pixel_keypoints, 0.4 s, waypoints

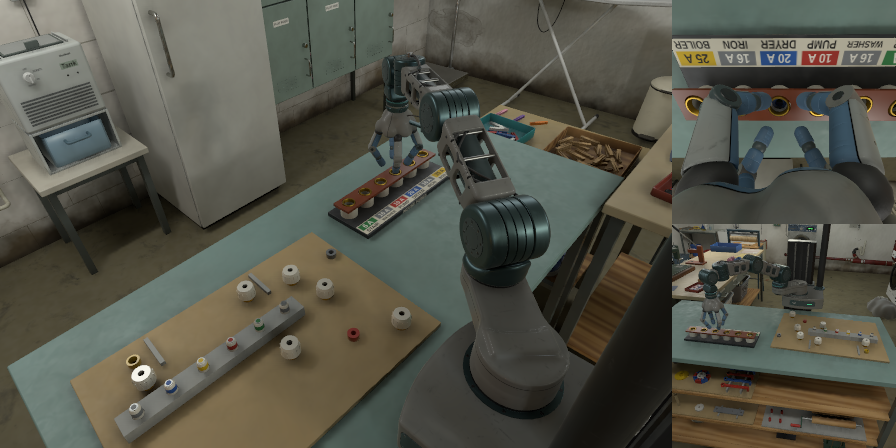R 167 -182 1266, 4 77 64, -100 4 3, 51, tips 0 -35 157, 35 0 158, 0 35 157, -35 0 158. Base. Camera 771, -4 -77 -64

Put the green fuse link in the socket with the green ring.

R532373398546433404516435404t500501500i500500500m500500500r500500500 B500500500
